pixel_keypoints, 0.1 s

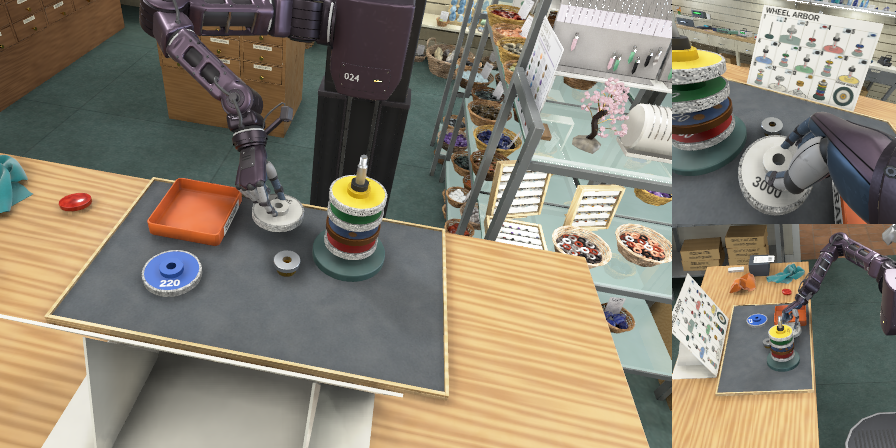R -112 -38 910, 42 75 52, -22 64 -74, 20, tips 13 17 104, 12 62 105, 6 38 53, -9 35 47, -18 34 43. Base. Camera 661, 10 -75 -66

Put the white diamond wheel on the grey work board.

R409415527443483518438495531t502520495i502481495m500500500r500500500l501499501 B500500500
